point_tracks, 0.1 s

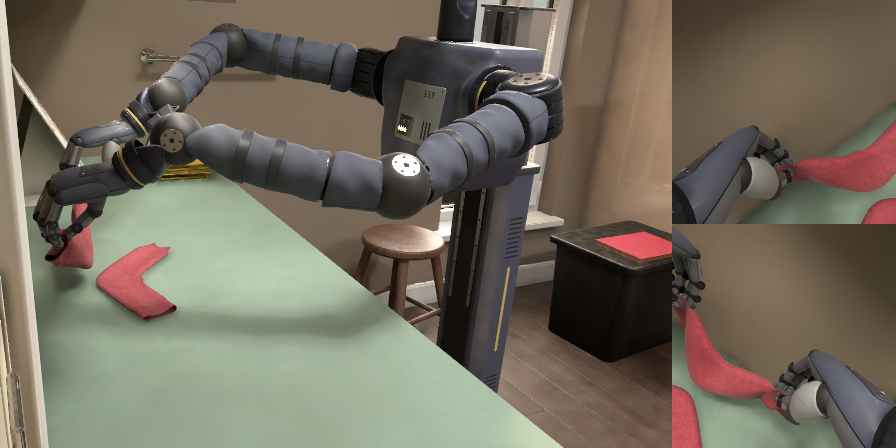R -445 -64 1154, -30 95 11, -82 -20 -53, 0, tips 16 44 122, 21 58 125, 4 57 125, -12 53 122, -27 54 109. L -390 14 940, -40 83 39, 89 24 39, 0, tips 17 -44 122, 21 -58 125, 4 -56 124, -12 -52 122, -27 -54 109. Base. Camera 639, 6 -94 -33
0: (100.3, 121.4, 1.141)
1: (88.5, 188.3, 1.159)
2: (76.8, 185.7, 1.149)
3: (0.016, 0.044, 0.122)
4: (0.021, 0.058, 0.125)
5: (0.004, 0.057, 0.125)
6: (-0.012, 0.053, 0.122)
7: (-0.027, 0.054, 0.109)
10: (84.7, 160.1, 0.894)
11: (71.3, 234.2, 0.944)
12: (56.7, 230.9, 0.937)
13: (0.017, -0.044, 0.122)
14: (0.021, -0.058, 0.125)
15: (0.004, -0.056, 0.124)
16: (-0.012, -0.052, 0.122)
17: (-0.027, -0.054, 0.109)
base: (0.000, 0.000, 0.000)

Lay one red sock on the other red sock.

0: (108.1, 136.5, 1.155)
1: (95.2, 202.6, 1.169)
2: (83.4, 199.6, 1.160)
3: (0.017, 0.054, 0.117)
4: (0.021, 0.049, 0.122)
5: (0.004, 0.053, 0.123)
10: (91.5, 179.5, 0.901)
11: (78.5, 251.3, 0.954)
12: (64.2, 247.9, 0.947)
13: (0.017, -0.054, 0.118)
14: (0.021, -0.048, 0.121)
15: (0.005, -0.053, 0.123)
